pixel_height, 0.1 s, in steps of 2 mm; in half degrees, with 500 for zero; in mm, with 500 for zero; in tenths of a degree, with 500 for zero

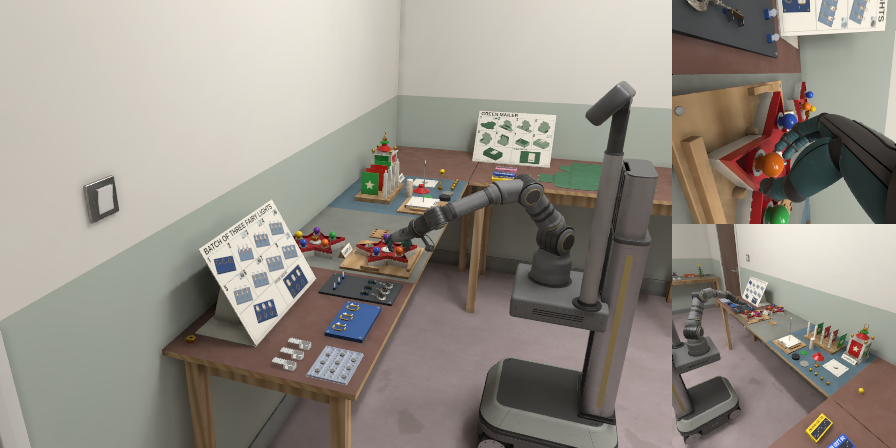R 212 791 1770, 4 82 57, -99 -5 14, 34, tips 12 16 105, 20 62 105, 5 62 105. Base. Camera 1640, 0 37 93, 100 1 0

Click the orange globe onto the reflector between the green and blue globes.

R398247425479499502501t500500500i500500500m500499500 B500500500
